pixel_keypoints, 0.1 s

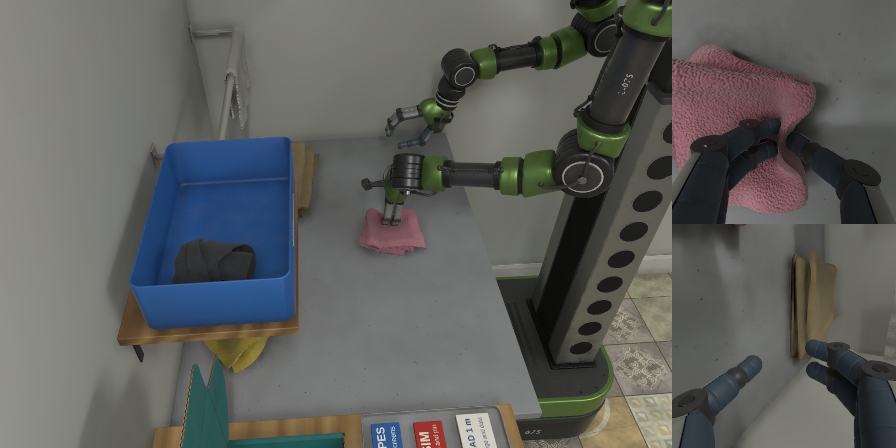R 160 -228 1491, -80 47 38, -60 -57 -56, 40, tips 0 -29 146, 12 28 146, -12 28 147. L 131 -21 1433, -11 64 76, -1 -77 64, 3, tips 0 9 143, 12 -10 145, -12 -11 145. Base. Camera 1001, -3 -73 -68

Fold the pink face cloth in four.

R599332500567381501552356498t500500500i500500500m500500500 L560438502550482501551489505t500482491i500515494m500513495 B500500500
